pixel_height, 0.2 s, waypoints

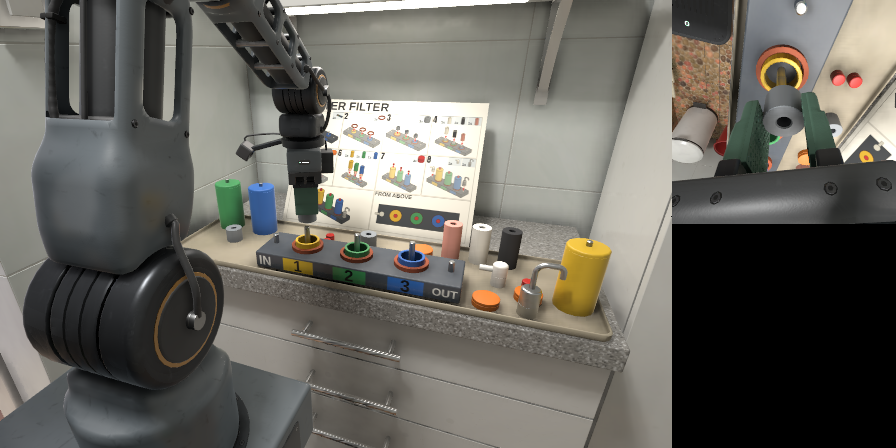R -55 240 636, 0 100 0, -8 0 100, 30. Camera 364, -1 40 91, 100 2 0

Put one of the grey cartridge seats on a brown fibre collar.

R305206117500500500497
